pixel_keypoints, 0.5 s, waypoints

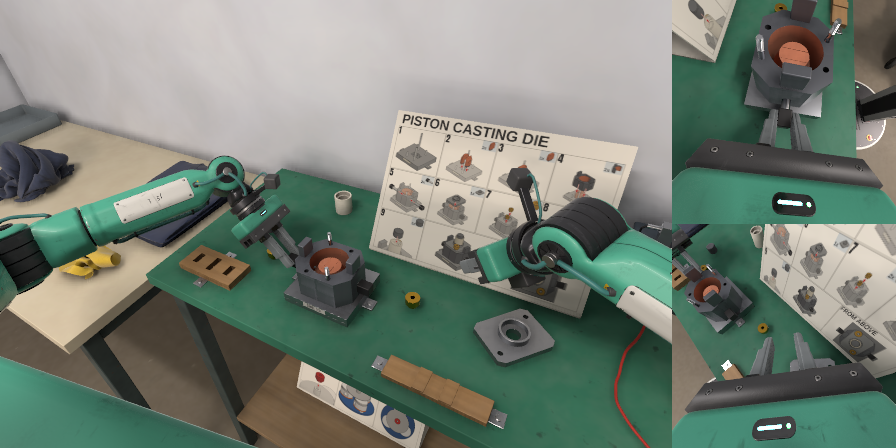R 224 60 661, -21 21 95, 91 -31 27, 30. L -90 68 857, 62 77 16, -52 55 -65, 19. Base. Camera 622, -9 -79 -61

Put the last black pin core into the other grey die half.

R689537499 L422483497458556501464547487 B500500500
